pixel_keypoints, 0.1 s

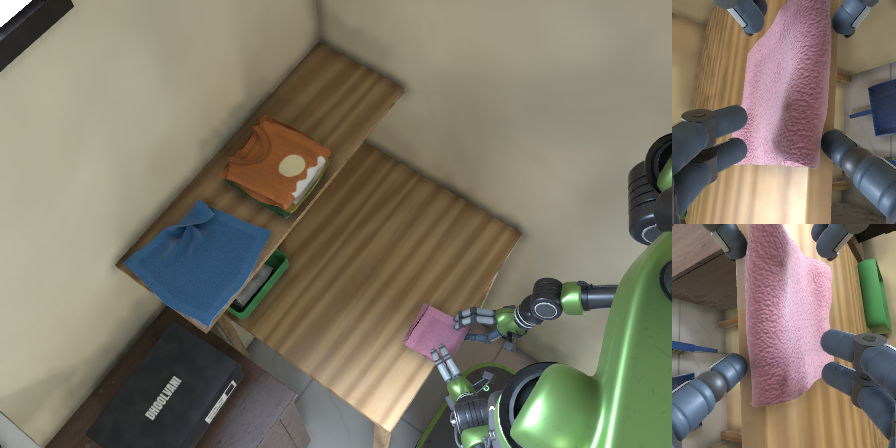R 320 264 1713, -89 21 41, -44 -63 -63, 46, tips 0 -32 146, 12 31 146, -12 31 147. L 264 329 1680, -27 -58 77, 44 63 64, 46, tips 0 32 146, 12 -31 147, -12 -31 147. Base. Camera 2493, -4 -44 -90

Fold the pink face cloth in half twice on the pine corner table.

R673644499629664497622645500t500500500i500499500m500500500 L626754498610707497601688499t500500500i500500500m500500500 B500500500
